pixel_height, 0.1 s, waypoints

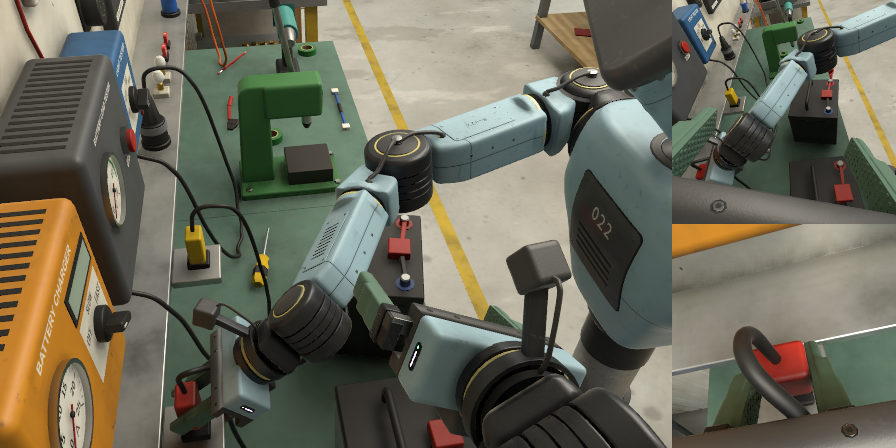R -184 653 389, -75 64 -12, -16 0 99, 35. L 80 374 315, -20 42 89, 92 38 3, 110. Camera 920, 0 67 74, 100 0 0

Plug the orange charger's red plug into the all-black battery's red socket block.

R196383291499499499466 L433305545
